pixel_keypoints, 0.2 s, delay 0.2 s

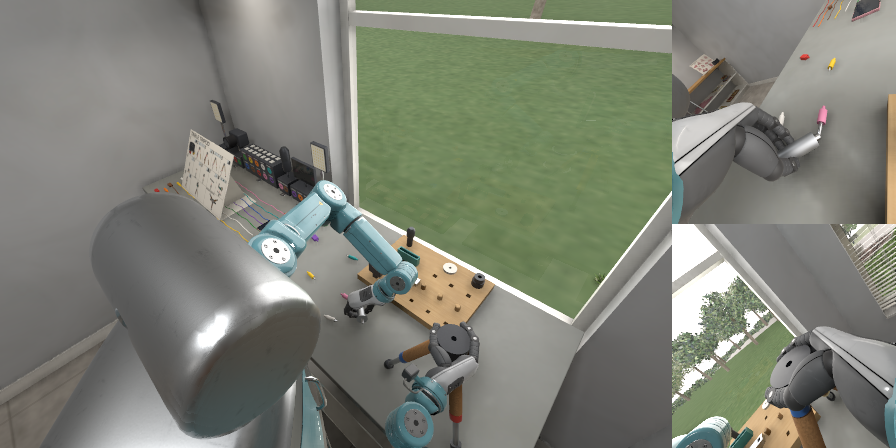R 248 229 680, 9 -58 81, 100 3 -10, 35, tips 16 21 123, 24 75 124, 6 68 124. L 76 268 957, 6 66 75, 99 -11 2, 18, tips 15 -30 124, 24 -63 125, 6 -63 125. Base. Camera 863, -6 -76 -65

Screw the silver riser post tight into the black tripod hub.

R624737500603655499621656501t500518497i499489499m500490496 L524592479528622480519624481t503474490i498514495m500513494 B500500500
